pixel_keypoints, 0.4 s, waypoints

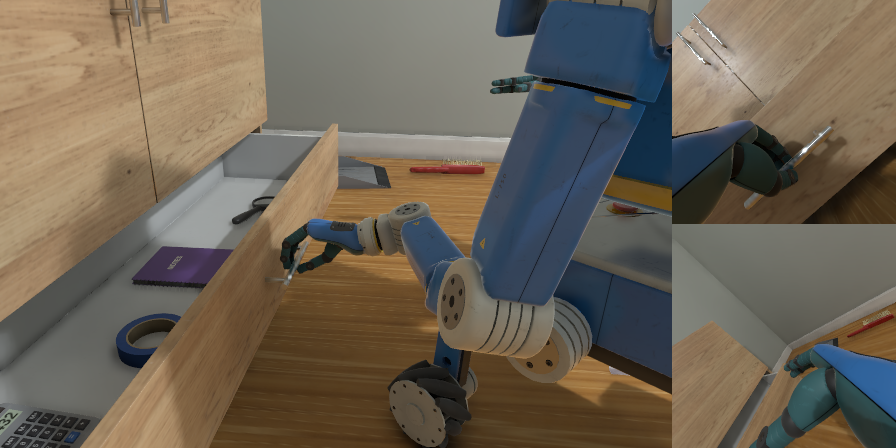R 377 -300 1142, -99 12 -10, -13 -30 95, 96, tips 15 -12 123, 21 106 124, 4 106 125. L -66 76 946, -58 70 42, 80 59 11, 9, tips 17 -42 123, 21 -66 126, 4 -66 127. Base. Camera 519, -1 -92 -40

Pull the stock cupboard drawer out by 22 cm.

R721287500682297500659293500 L502489499480577502448542497t498529501i500485498m500485498 B500500500
